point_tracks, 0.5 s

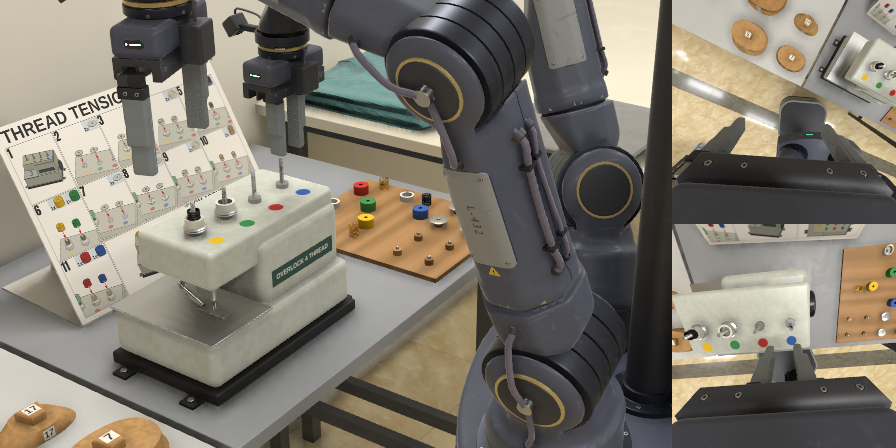R -64 -109 1480, 2 90 43, 60 -36 72, 27. L -153 -81 1051, 3 90 43, 28 -43 86, 110. Base. Camera 808, -3 -90 -43
0: (282.2, 52.9, 1.428)
1: (275.1, 146.2, 1.463)
2: (297.2, 135.4, 1.497)
10: (158.3, 10.9, 0.999)
11: (198.3, 112.9, 1.107)
12: (141.6, 162.8, 0.995)
base: (0.000, 0.000, 0.000)

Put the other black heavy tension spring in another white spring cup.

0: (343.3, 48.2, 1.526)
1: (335.7, 135.7, 1.561)
2: (355.2, 125.7, 1.594)
10: (158.6, 10.8, 0.999)
11: (198.4, 112.9, 1.107)
12: (141.7, 162.6, 0.995)
